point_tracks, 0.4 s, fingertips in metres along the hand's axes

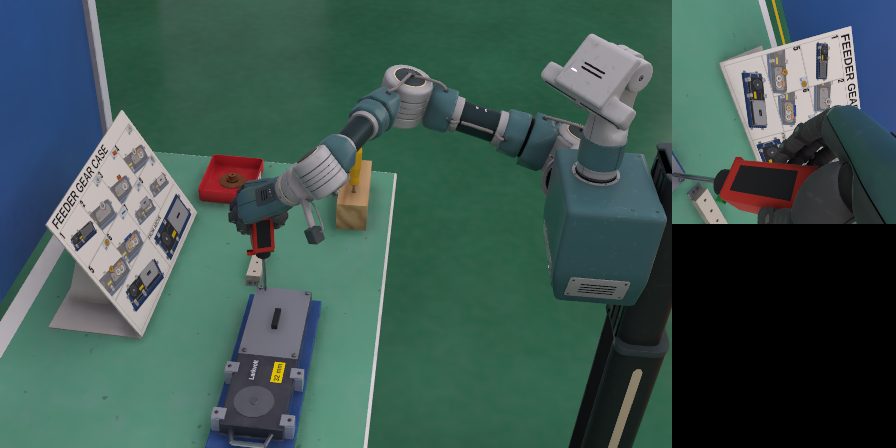R -142 4 1626, -7 34 94, -99 9 -10, 37, tips 14 16 125, 21 67 126, 4 69 125, -12 70 121, -27 70 109. Base. Camera 1236, 3 -80 -60
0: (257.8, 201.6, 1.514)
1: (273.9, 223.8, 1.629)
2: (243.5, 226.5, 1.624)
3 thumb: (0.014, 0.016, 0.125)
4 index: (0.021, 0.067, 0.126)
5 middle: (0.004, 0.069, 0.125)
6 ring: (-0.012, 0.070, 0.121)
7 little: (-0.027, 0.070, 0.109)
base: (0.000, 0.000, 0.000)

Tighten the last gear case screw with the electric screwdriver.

0: (258.4, 196.3, 1.535)
1: (268.5, 218.5, 1.650)
2: (246.4, 219.9, 1.645)
3 thumb: (0.014, 0.050, 0.115)
4 index: (0.020, 0.049, 0.120)
5 middle: (0.004, 0.059, 0.122)
6 ring: (-0.012, 0.067, 0.120)
7 little: (-0.027, 0.068, 0.109)
